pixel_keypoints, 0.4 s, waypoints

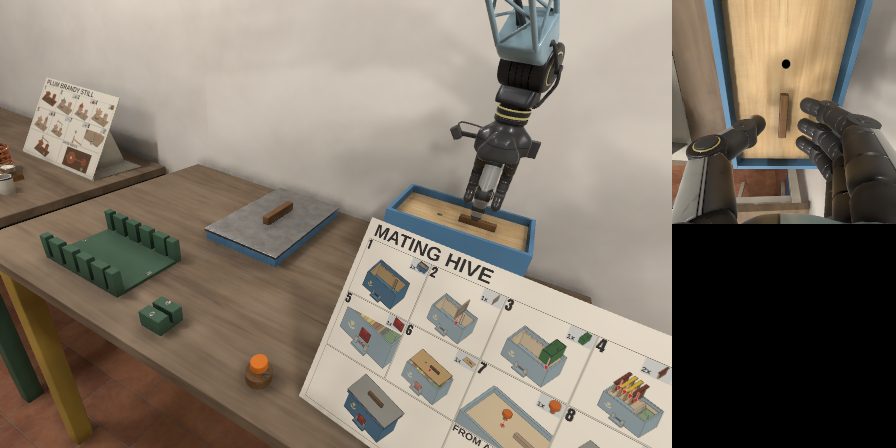R 314 -45 774, -9 84 53, 47 -43 77, 43, tips 0 -37 177, 30 29 178, 0 29 178, -30 29 178. Base. Camera 514, 11 -87 -49

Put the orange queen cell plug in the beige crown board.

R615360485598450487604436482t500506499i500501500m500500500r500500500 B500500500
